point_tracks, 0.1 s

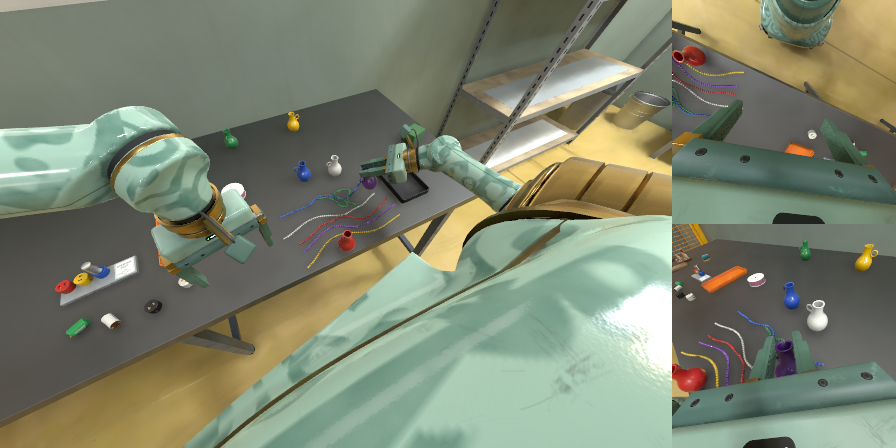R 86 -163 670, -88 7 47, 20 -83 51, 24. L -169 58 380, 0 55 83, -78 52 -35, 110. Camera 575, 0 -55 -83
0: (404.8, 160.6, 0.614)
1: (362.6, 173.9, 0.659)
2: (364.6, 163.6, 0.682)
10: (199.7, 216.5, 0.280)
11: (197.3, 280.8, 0.358)
12: (268.9, 236.4, 0.403)

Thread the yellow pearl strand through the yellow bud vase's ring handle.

0: (404.8, 166.2, 0.622)
1: (362.4, 171.1, 0.668)
2: (365.5, 163.4, 0.685)
10: (199.5, 216.7, 0.280)
11: (197.2, 280.9, 0.358)
12: (268.9, 236.5, 0.403)
